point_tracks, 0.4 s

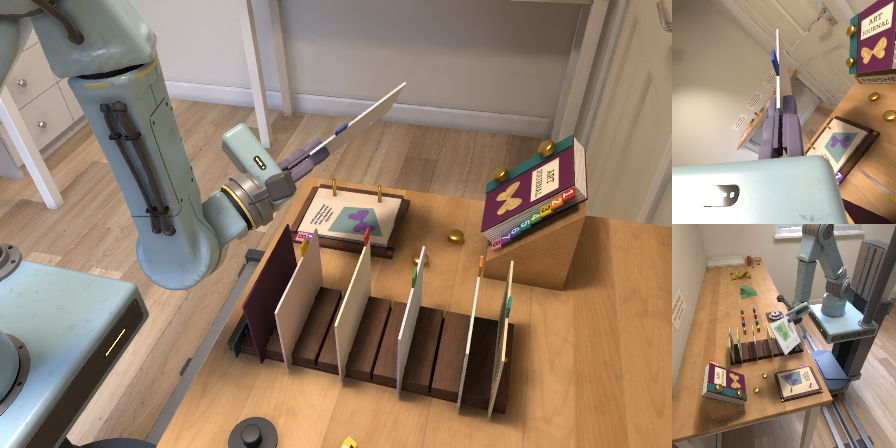R -24 -87 671, 76 -58 29, 61 79 -2, 2. Base. Camera 611, -6 -75 -66
0: (235.7, 208.6, 0.635)
1: (309.8, 145.2, 0.671)
2: (320.7, 159.2, 0.670)
base: (0.000, 0.000, 0.000)

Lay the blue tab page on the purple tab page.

0: (221.9, 175.8, 0.727)
1: (300.2, 130.7, 0.737)
2: (306.5, 144.4, 0.741)
